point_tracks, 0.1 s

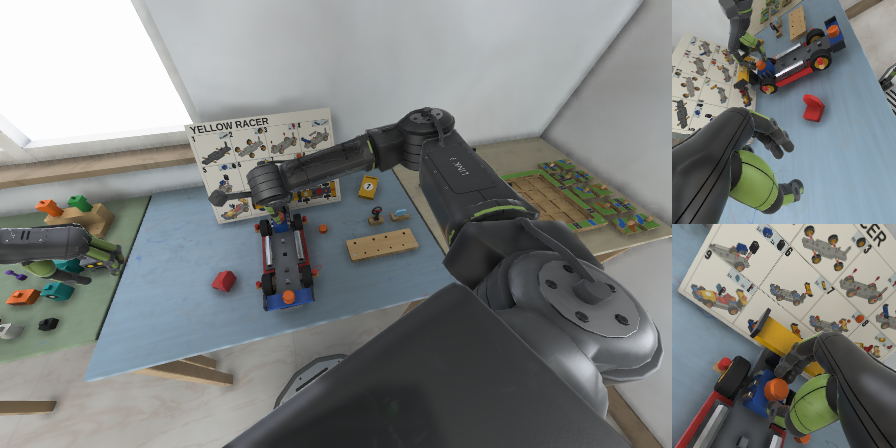R -162 -26 628, 1 62 78, -24 -76 60, 28, tips 16 26 124, 23 69 125, 6 69 125, -10 43 56, -22 42 51. L -467 97 445, -1 62 78, -84 42 -35, 33, tips 16 -23 124, 24 -70 126, 6 -71 125, -10 -41 66, -21 -39 59. Base. Camera 589, 0 -62 -78
0: (266.2, 180.5, 0.534)
1: (277.6, 220.1, 0.614)
2: (276.1, 207.4, 0.642)
3: (0.016, 0.026, 0.124)
4: (0.023, 0.069, 0.125)
5: (0.006, 0.069, 0.125)
6: (-0.010, 0.043, 0.056)
7: (-0.022, 0.042, 0.051)
10: (34.9, 237.2, 0.351)
11: (81.3, 278.9, 0.436)
12: (113.4, 265.7, 0.454)
13: (0.016, -0.023, 0.124)
14: (0.024, -0.070, 0.126)
15: (0.006, -0.071, 0.125)
16: (-0.010, -0.041, 0.066)
17: (-0.021, -0.039, 0.059)
base: (0.000, 0.000, 0.000)

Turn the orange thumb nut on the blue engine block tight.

0: (267.3, 179.9, 0.534)
1: (281.9, 218.5, 0.616)
2: (273.0, 208.3, 0.640)
4: (0.024, 0.070, 0.125)
5: (0.006, 0.070, 0.125)
6: (-0.010, 0.042, 0.056)
7: (-0.021, 0.041, 0.051)
10: (35.1, 237.1, 0.351)
11: (81.5, 278.8, 0.436)
12: (113.5, 265.6, 0.454)
